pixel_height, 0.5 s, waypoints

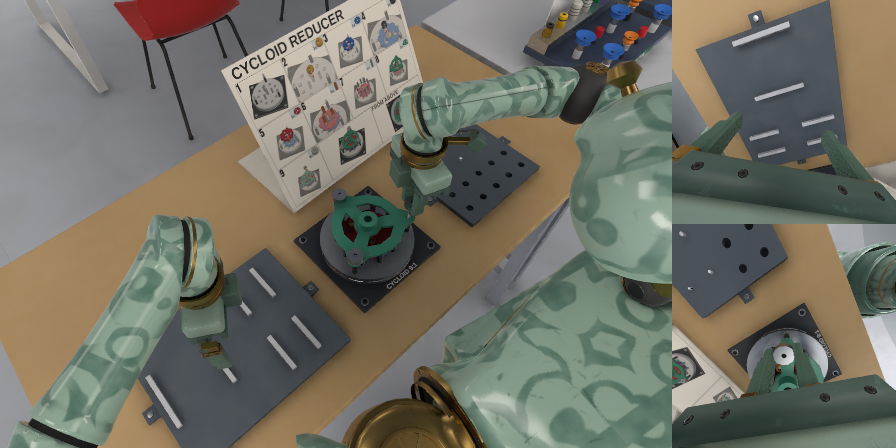R 121 642 475, 1 100 0, 39 0 -92, 25. L -183 638 254, -1 100 0, -20 -1 98, 110. Base. Camera 754, -2 83 56, 100 2 0

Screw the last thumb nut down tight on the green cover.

R410204108500493501495 L220321116 B500500500
